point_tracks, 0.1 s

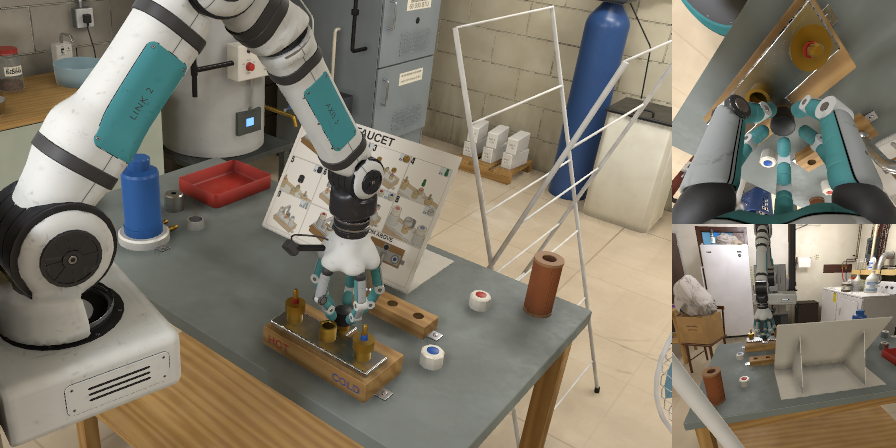R 14 144 1191, -7 89 45, 74 -26 62, 40, tips 0 -28 147, 26 -9 147, 16 22 146, -16 23 147, -27 -9 147. Base. Camera 1609, 6 -89 -45
0: (348.5, 245.8, 1.137)
1: (330.5, 311.9, 1.173)
2: (355.7, 300.4, 1.210)
3: (0.000, -0.028, 0.147)
4: (0.026, -0.009, 0.147)
5: (0.016, 0.022, 0.146)
6: (-0.016, 0.023, 0.147)
7: (-0.027, -0.009, 0.147)
base: (0.000, 0.000, 0.000)

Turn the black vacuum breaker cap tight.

0: (348.0, 246.0, 1.136)
1: (337.0, 315.1, 1.166)
2: (349.4, 297.8, 1.216)
4: (0.026, -0.009, 0.146)
5: (0.017, 0.023, 0.147)
7: (-0.027, -0.009, 0.146)
